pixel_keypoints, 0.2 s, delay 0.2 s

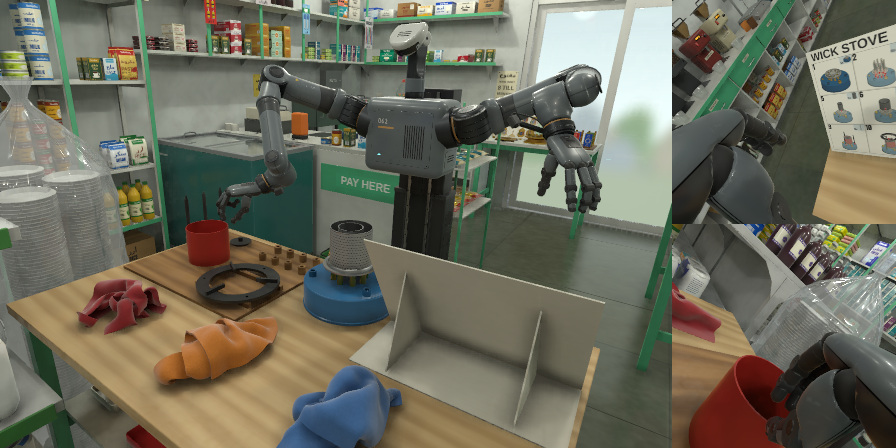R -335 -20 1348, -41 88 23, -89 -34 -31, 14, tips 16 31 123, 25 61 125, 6 62 124, -13 40 66. L 484 -57 935, -2 94 33, -18 -33 93, 96, tips 17 13 122, 29 -106 123, 6 -107 125, -18 -107 121. Camera 579, 2 -94 -33

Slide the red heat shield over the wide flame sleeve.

R407449506397502504390498507t500505500i499492500m500494500r500500500 L731377500
